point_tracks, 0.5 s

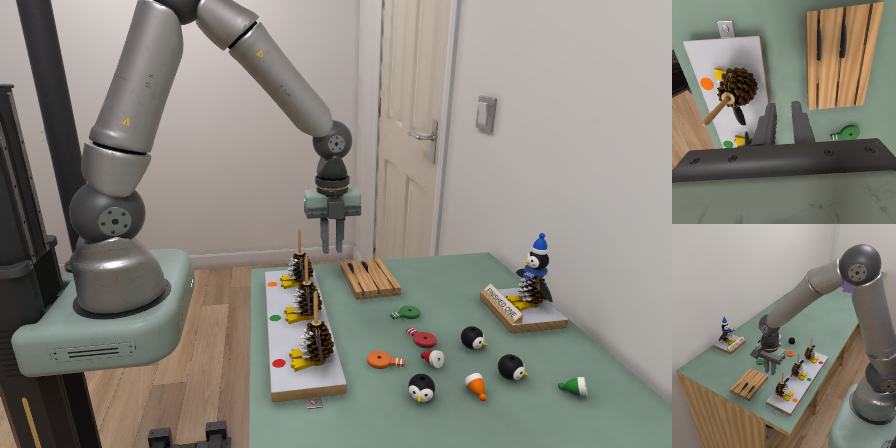R -8 47 948, 0 94 35, 98 -6 18, 18. Base. Camera 485, 0 -94 -35
0: (331.4, 190.7, 0.906)
1: (322.5, 246.0, 0.944)
2: (340.0, 244.7, 0.951)
base: (0.000, 0.000, 0.000)

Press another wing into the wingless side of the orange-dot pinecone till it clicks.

0: (349.8, 193.0, 0.984)
1: (341.0, 244.0, 1.023)
2: (357.0, 242.6, 1.030)
